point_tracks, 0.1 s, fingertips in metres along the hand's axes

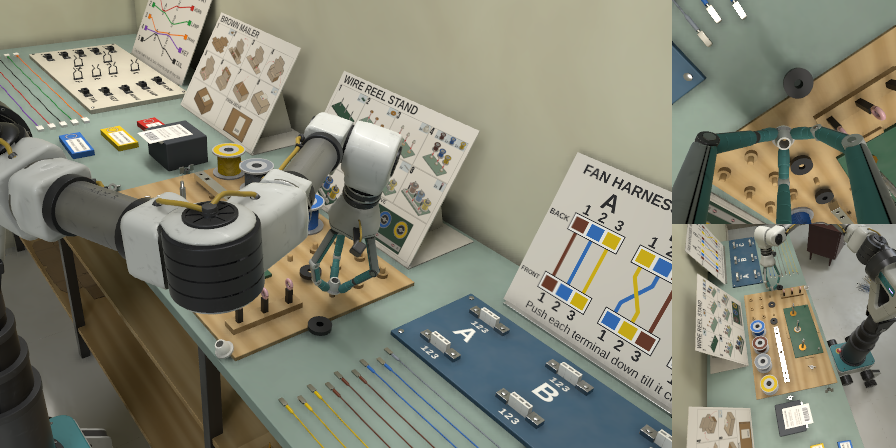R -3 104 1190, -20 72 67, -86 -46 23, 18, tips 0 -15 198, 13 8 200, -14 8 200. Base. Camera 747, 5 -86 -50
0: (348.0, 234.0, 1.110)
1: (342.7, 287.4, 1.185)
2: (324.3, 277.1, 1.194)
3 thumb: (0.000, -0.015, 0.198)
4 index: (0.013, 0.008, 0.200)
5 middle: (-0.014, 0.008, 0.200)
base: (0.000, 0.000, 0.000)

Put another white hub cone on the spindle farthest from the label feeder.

0: (310.1, 204.4, 1.128)
1: (306.5, 260.2, 1.199)
2: (295.5, 254.8, 1.205)
3 thumb: (0.000, 0.000, 0.193)
4 index: (-0.010, -0.006, 0.189)
5 middle: (0.007, -0.004, 0.190)
